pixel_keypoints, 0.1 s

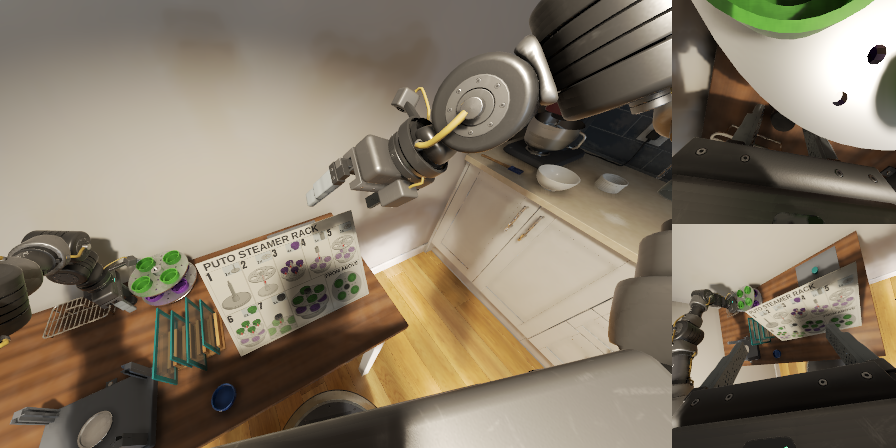R 16 -40 358, -56 31 77, 80 -2 60, 110. L -667 248 723, 0 68 74, 62 57 -53, 54. Base. Camera 1536, 0 -68 -73

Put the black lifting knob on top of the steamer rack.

R569402501 L266586501295620513294605489 B500500500
